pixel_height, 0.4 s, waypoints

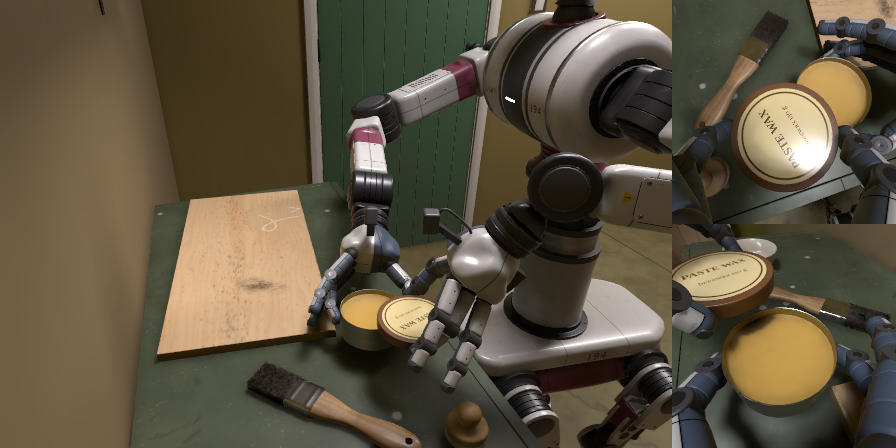R 39 432 528, -6 43 -90, -100 -8 3, 83, tips 0 -55 145, 23 78 145, 0 46 146, -23 80 144. L 94 385 463, -62 79 4, 7 1 100, 90, tips 0 56 145, 23 -103 128, 0 -52 147, -23 -103 128. Camera 483, -1 47 88, 100 2 0

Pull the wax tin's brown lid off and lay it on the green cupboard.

R324276068500521501485t500538495i500500500m500448484r500498501 L406322078500500500486t500463495i500500500m500553486r500500500
